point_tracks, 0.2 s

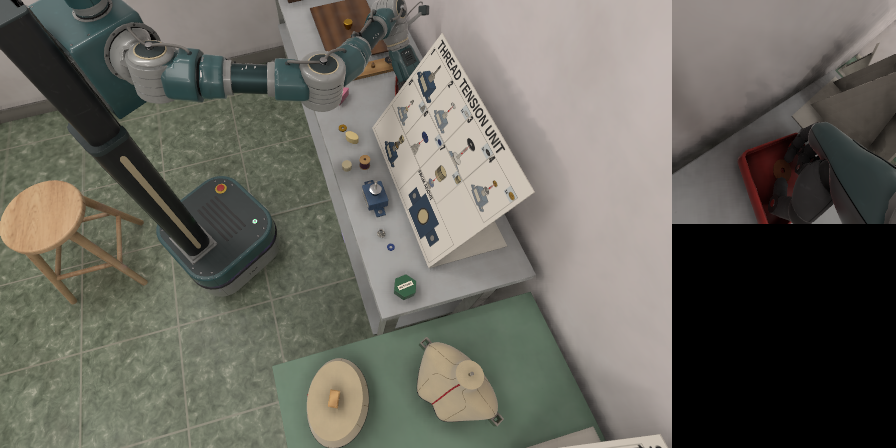R 212 -377 1171, 5 44 90, 54 75 -40, 12, tips 17 27 107, 17 65 108, 7 44 68, -10 41 60, -21 40 54. Base. Camera 1690, -5 -45 -89
0: (414.6, 57.0, 1.064)
1: (405.9, 87.4, 1.178)
2: (412.7, 94.3, 1.165)
3: (0.017, 0.027, 0.107)
4: (0.017, 0.065, 0.108)
5: (0.007, 0.044, 0.068)
6: (-0.010, 0.041, 0.060)
7: (-0.021, 0.040, 0.054)
base: (0.000, 0.000, 0.000)

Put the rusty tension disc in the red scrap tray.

0: (414.7, 57.2, 1.065)
1: (406.1, 87.6, 1.178)
2: (412.6, 94.4, 1.166)
7: (-0.021, 0.040, 0.055)
